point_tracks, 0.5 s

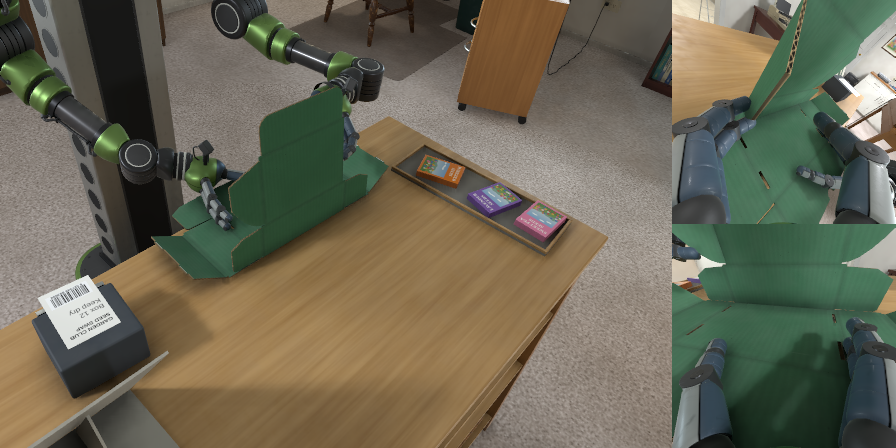R -176 -45 1092, 83 52 -22, -50 50 -70, 126, tips 0 -75 146, 12 74 147, -12 75 147. L -25 -151 1069, -13 86 -49, -88 -33 -34, 66, tips 0 42 146, 12 -43 146, -12 -39 147. Base. Camera 746, 9 -72 -68
0: (201.5, 171.2, 1.119)
1: (268.9, 184.3, 1.144)
2: (224.1, 218.8, 1.041)
3: (0.000, -0.075, 0.146)
4: (0.012, 0.074, 0.147)
5: (-0.012, 0.075, 0.147)
10: (330.3, 100.9, 1.128)
11: (302.5, 138.2, 1.054)
12: (341.4, 154.6, 1.084)
13: (0.000, 0.042, 0.146)
14: (0.012, -0.043, 0.146)
15: (-0.012, -0.039, 0.147)
base: (0.000, 0.000, 0.000)

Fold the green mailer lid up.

0: (201.2, 174.3, 1.124)
1: (267.9, 188.4, 1.151)
2: (223.5, 222.6, 1.048)
3: (0.000, -0.076, 0.145)
5: (-0.012, 0.070, 0.148)
10: (311.3, 117.8, 1.194)
11: (289.2, 149.0, 1.107)
12: (323.9, 153.9, 1.112)
14: (0.012, -0.032, 0.146)
15: (-0.012, -0.043, 0.147)
